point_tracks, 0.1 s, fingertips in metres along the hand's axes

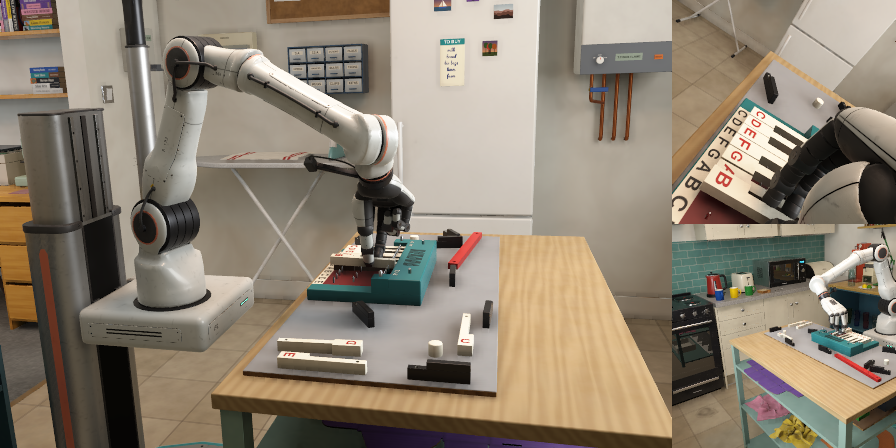R 71 62 1314, -2 96 29, 28 -27 92, 8, tips 21 52 177, 33 80 179, 9 81 178, -14 61 80, -31 59 72. Base. Camera 434, -3 -97 -22
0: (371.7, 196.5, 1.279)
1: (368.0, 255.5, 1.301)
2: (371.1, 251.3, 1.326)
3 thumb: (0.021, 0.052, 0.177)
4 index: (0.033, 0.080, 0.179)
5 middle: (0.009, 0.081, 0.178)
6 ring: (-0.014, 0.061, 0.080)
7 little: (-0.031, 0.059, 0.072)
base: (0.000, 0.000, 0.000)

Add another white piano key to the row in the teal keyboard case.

0: (372.2, 199.8, 1.281)
1: (369.0, 258.1, 1.306)
2: (371.3, 255.0, 1.324)
3 thumb: (0.022, 0.056, 0.176)
4 index: (0.033, 0.077, 0.178)
5 middle: (0.009, 0.079, 0.177)
6 ring: (-0.015, 0.062, 0.079)
7 little: (-0.031, 0.059, 0.073)
